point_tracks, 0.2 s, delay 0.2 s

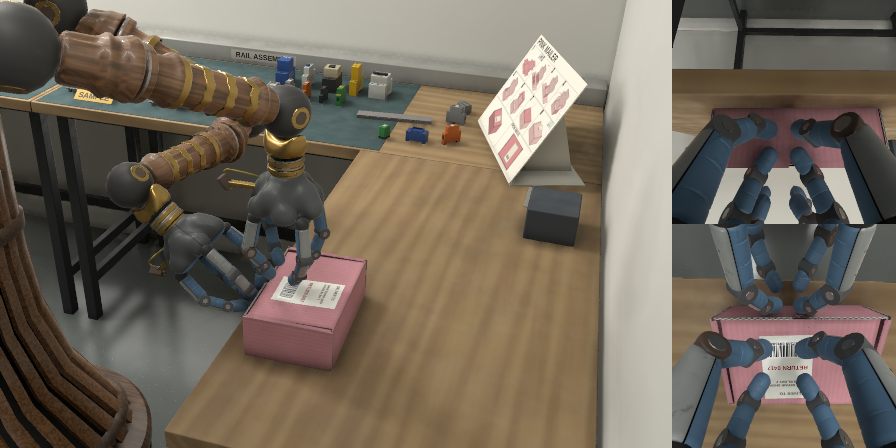R -85 71 1357, -2 87 49, 87 -22 43, 45, tips 0 -31 179, 31 0 179, 2 33 180, -33 -4 180. L -158 124 1416, 72 68 13, -25 8 96, 29, tips 0 24 179, 23 0 179, 0 -24 179, -24 -1 179. Base. Camera 1707, 2 -87 -49
0: (285.4, 202.6, 1.298)
1: (268.9, 268.8, 1.342)
2: (302.8, 259.7, 1.371)
3: (0.000, -0.031, 0.179)
4: (0.031, 0.000, 0.179)
5: (0.002, 0.033, 0.180)
6: (-0.033, -0.004, 0.180)
10: (197.6, 246.6, 1.400)
11: (245.2, 291.5, 1.440)
12: (249.1, 291.7, 1.392)
13: (0.000, 0.024, 0.179)
14: (0.023, 0.000, 0.179)
15: (0.000, -0.024, 0.179)
16: (-0.024, -0.001, 0.179)
base: (0.000, 0.000, 0.000)

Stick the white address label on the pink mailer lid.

0: (290.5, 192.7, 1.233)
1: (268.2, 262.4, 1.276)
2: (308.8, 252.5, 1.309)
3: (0.000, -0.040, 0.179)
4: (0.039, 0.000, 0.179)
5: (0.000, 0.040, 0.179)
6: (-0.040, 0.000, 0.179)
10: (196.7, 213.5, 1.411)
11: (240.1, 260.8, 1.460)
12: (245.9, 261.1, 1.405)
13: (0.000, 0.030, 0.179)
14: (0.030, 0.000, 0.179)
15: (0.000, -0.031, 0.178)
16: (-0.031, 0.000, 0.178)
